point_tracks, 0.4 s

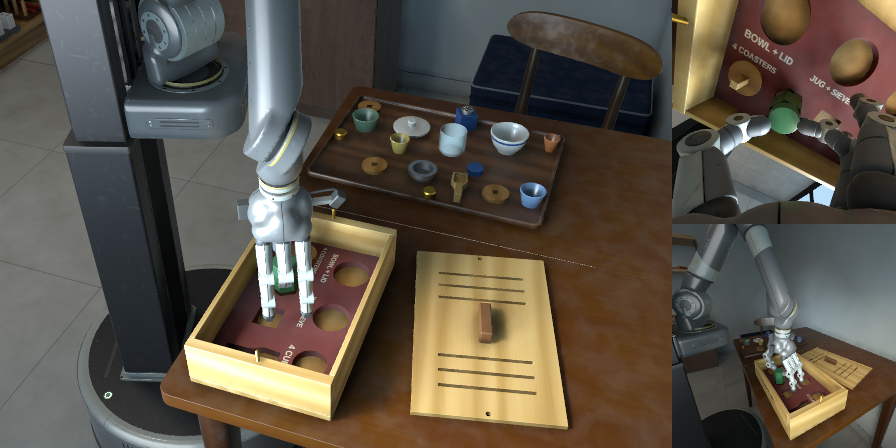R -90 65 1253, -3 68 73, 15 73 -67, 32, tips 0 -29 158, 30 95 176, 0 27 160, -30 94 176. Base. Camera 936, 1 -77 -64
0: (279.2, 212.3, 1.164)
1: (279.5, 250.0, 1.270)
2: (282.6, 273.9, 1.235)
3: (0.000, -0.029, 0.158)
4: (0.030, 0.095, 0.176)
5: (0.000, 0.027, 0.160)
6: (-0.030, 0.094, 0.176)
base: (0.000, 0.000, 0.000)

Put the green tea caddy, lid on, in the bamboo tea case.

0: (279.9, 219.6, 1.174)
1: (280.5, 259.6, 1.275)
2: (282.8, 277.0, 1.250)
3: (0.000, -0.015, 0.150)
4: (0.030, 0.094, 0.177)
5: (0.000, 0.008, 0.151)
6: (-0.030, 0.095, 0.176)
